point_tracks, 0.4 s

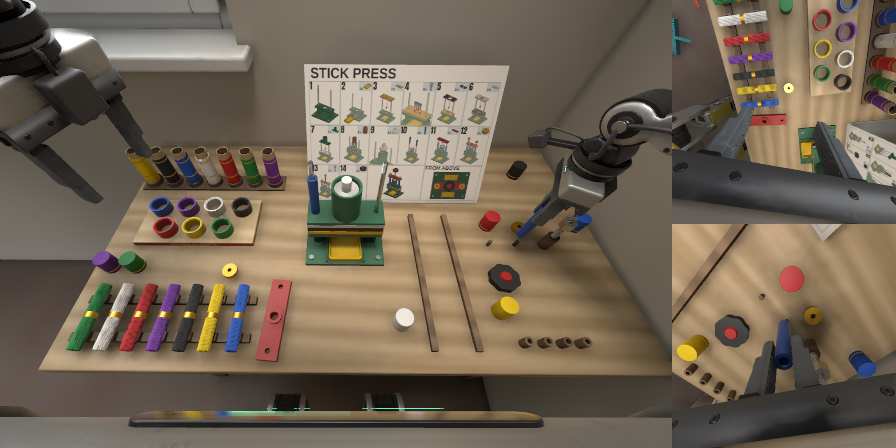R 396 -18 526, 0 57 82, 51 -71 49, 18. L -261 -66 322, 0 58 82, 34 -77 54, 69. Base. Head 0 55. Camera 537, 0 -57 -82
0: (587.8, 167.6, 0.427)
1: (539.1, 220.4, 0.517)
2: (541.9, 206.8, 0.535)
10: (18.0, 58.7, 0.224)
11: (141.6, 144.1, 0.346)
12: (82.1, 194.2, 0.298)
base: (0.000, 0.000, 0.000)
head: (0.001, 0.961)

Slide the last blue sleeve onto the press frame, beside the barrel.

0: (560.3, 137.2, 0.385)
1: (512.8, 199.4, 0.475)
2: (516.2, 187.7, 0.491)
10: (17.9, 58.8, 0.224)
11: (141.5, 144.1, 0.347)
12: (82.1, 194.1, 0.298)
